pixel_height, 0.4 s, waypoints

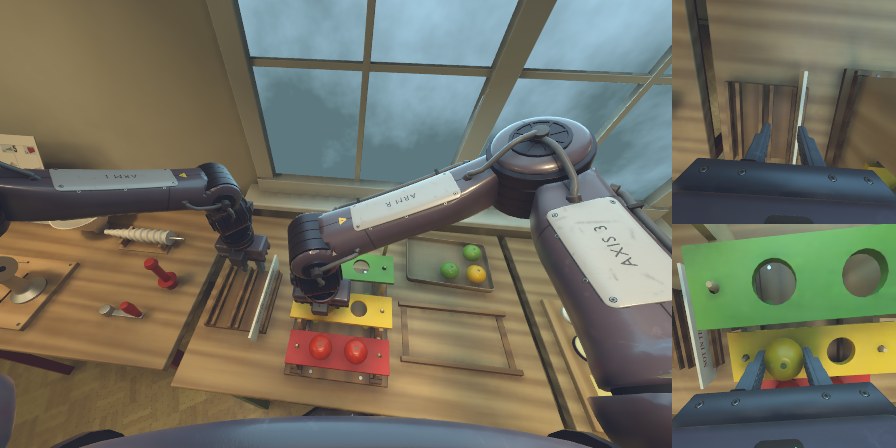R -25 589 252, 2 98 18, 99 0 -10, 48. L -217 605 354, 0 100 0, 99 0 -13, 36. Base. Head 0 50. Camera 726, 0 77 64, 100 0 0

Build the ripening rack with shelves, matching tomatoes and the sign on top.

R324302137500500500516 L252266120500500500500 B500500500 E500500
